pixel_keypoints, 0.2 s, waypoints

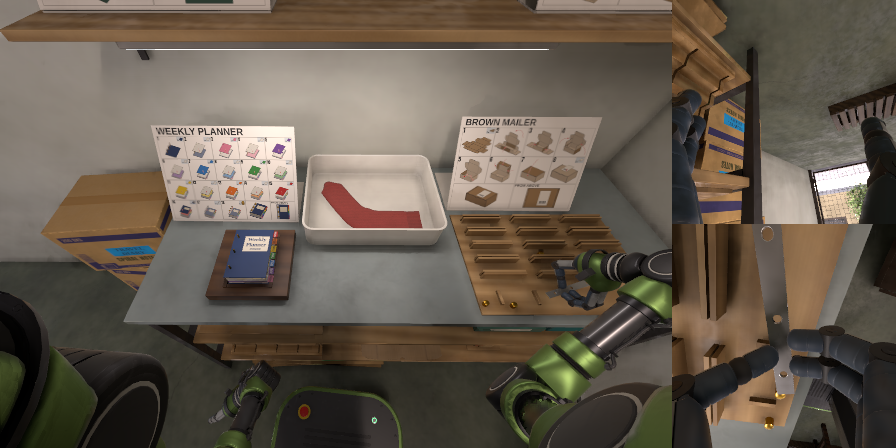R 579 172 691, 1 60 80, 28 76 -58, 7, tips 0 -13 129, 12 11 131, -12 11 131. L -351 572 899, -48 42 77, -52 57 -63, 126, tips 0 75 145, 12 -74 147, -12 -74 147. Base. Head 6 53. Camera 1522, 0 -61 -80

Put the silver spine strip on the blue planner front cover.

R738558490702588488708598495t500503498i500498499m500498499 L401761500376790500410725500 B500500500 E500500
